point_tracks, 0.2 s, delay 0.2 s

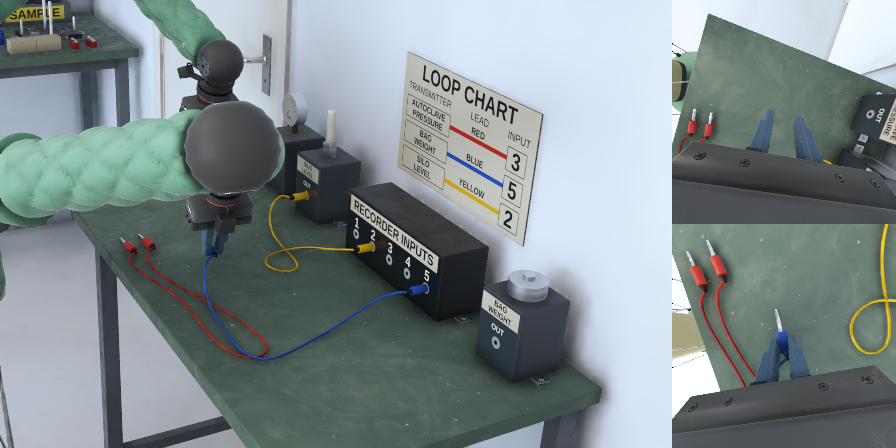R -228 43 1870, -20 71 67, 90 -13 41, 14. L -273 -157 2057, -26 73 64, 81 -21 56, 28. Camera 1704, 6 -91 -42
0: (220.1, 198.9, 1.789)
1: (203.2, 247.6, 1.863)
2: (220.5, 245.0, 1.877)
10: (211.3, 98.4, 1.980)
11: (211.2, 144.0, 2.070)
12: (190.4, 147.8, 2.043)

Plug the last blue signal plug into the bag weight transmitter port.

0: (245.4, 201.0, 1.730)
1: (235.8, 249.7, 1.811)
2: (247.0, 249.3, 1.816)
10: (211.3, 98.5, 1.979)
11: (211.2, 144.0, 2.069)
12: (190.3, 147.9, 2.042)
